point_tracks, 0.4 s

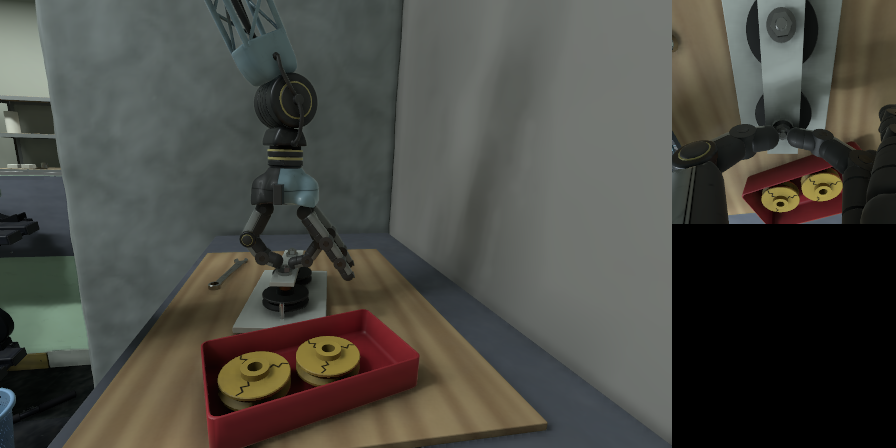R -90 75 579, -3 98 21, 100 4 -4, 8, tips 0 -18 158, 30 112 167, 0 14 161, -30 111 168. Camera 299, 2 -98 -21
0: (284.8, 198.6, 0.553)
1: (277.5, 264.4, 0.579)
2: (292.9, 265.0, 0.578)
3: (0.000, -0.018, 0.158)
4: (0.030, 0.112, 0.167)
5: (0.000, 0.014, 0.161)
6: (-0.030, 0.111, 0.168)

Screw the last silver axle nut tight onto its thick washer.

0: (284.5, 198.9, 0.551)
1: (282.7, 263.4, 0.585)
2: (287.4, 266.8, 0.569)
3: (0.000, 0.000, 0.147)
4: (0.030, 0.099, 0.175)
5: (0.000, -0.015, 0.140)
6: (-0.030, 0.106, 0.171)
